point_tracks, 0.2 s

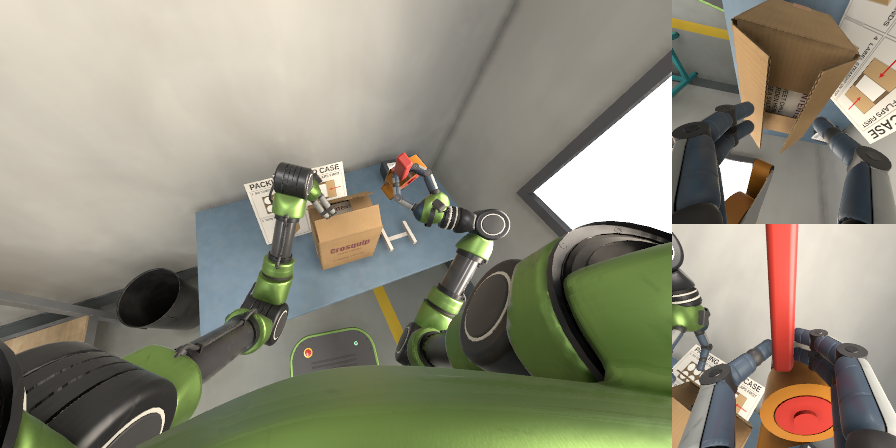R 172 -130 582, -62 -78 11, 75 -62 -23, 16, tips 0 -18 145, 12 16 146, -12 14 145. L -34 -65 734, 41 38 83, -41 -74 54, 65, tips 0 42 146, 12 -40 146, -12 -41 147. Base. Camera 958, 0 -51 -86
0: (432.0, 208.9, 0.568)
1: (395.7, 177.8, 0.586)
2: (407.0, 168.4, 0.578)
3: (0.000, -0.018, 0.145)
4: (0.012, 0.016, 0.146)
5: (-0.012, 0.014, 0.145)
10: (305.7, 183.8, 0.634)
11: (319.8, 194.3, 0.757)
12: (329.7, 212.3, 0.711)
13: (0.000, 0.042, 0.146)
14: (0.012, -0.040, 0.146)
15: (-0.012, -0.041, 0.147)
base: (0.000, 0.000, 0.000)

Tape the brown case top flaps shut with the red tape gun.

0: (440.7, 202.4, 0.574)
1: (411.1, 167.2, 0.600)
2: (418.1, 163.2, 0.600)
3: (0.000, 0.005, 0.134)
4: (0.012, -0.003, 0.137)
5: (-0.012, 0.000, 0.139)
10: (305.6, 183.9, 0.635)
11: (319.7, 194.3, 0.757)
12: (329.7, 212.4, 0.712)
14: (0.012, -0.041, 0.146)
15: (-0.012, -0.041, 0.146)
